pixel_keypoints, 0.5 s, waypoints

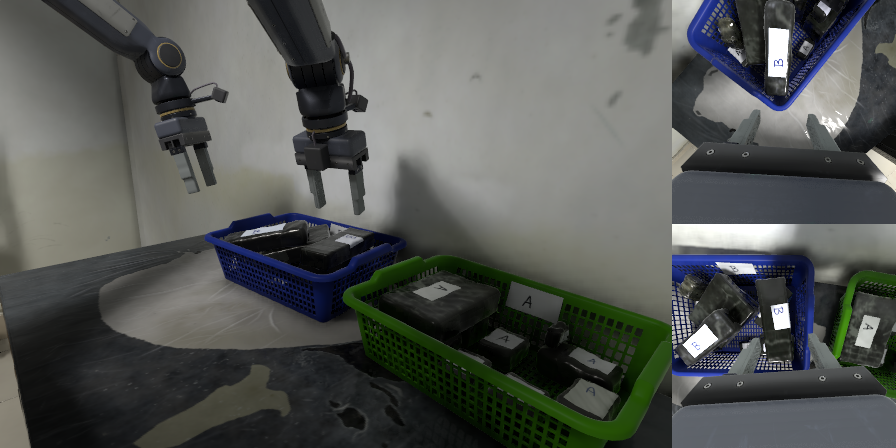R 5 -35 662, 15 86 48, 82 16 -54, 68. L -257 -79 751, 25 94 24, -11 28 -95, 67. Camera 337, 1 -96 -28

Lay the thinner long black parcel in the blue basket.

R494315410482428420529437414 L345344500355444500375432500
